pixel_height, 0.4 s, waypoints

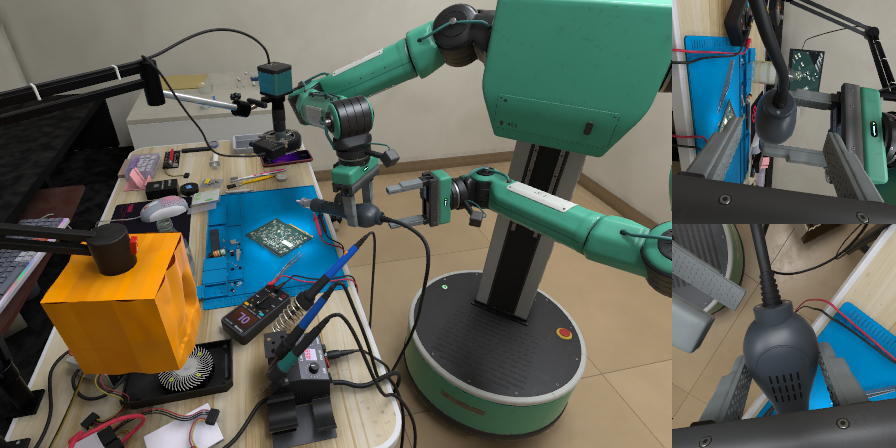R 51 494 748, 12 99 -8, -54 0 -84, 58. L 121 481 749, -97 9 -23, -11 -99 8, 72. Camera 626, 0 57 82, 100 0 0

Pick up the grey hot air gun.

R359212133500500500490 L366215132499500499500
